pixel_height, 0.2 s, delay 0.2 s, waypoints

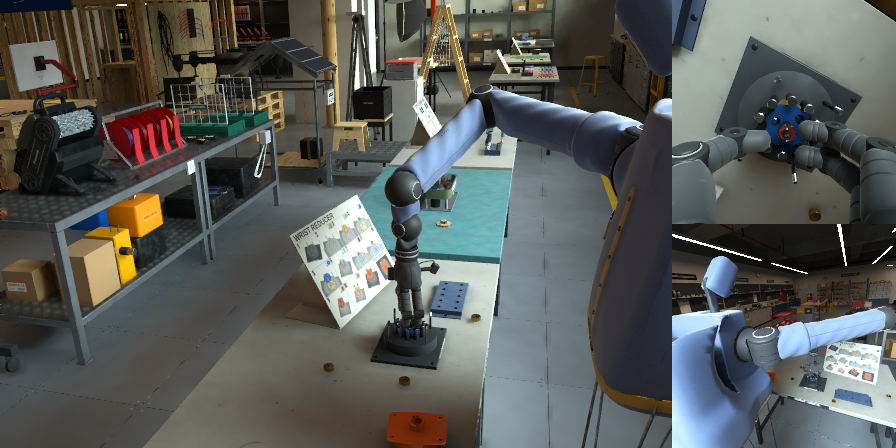R 150 794 1451, -1 100 -1, 10 -1 -99, 28, tips 0 -26 159, 15 25 160, -15 24 160. Base. Camera 871, -2 33 94, 100 5 0

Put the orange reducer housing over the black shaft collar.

R406314094501500500501t500500500i500500500m500500500 B500500500
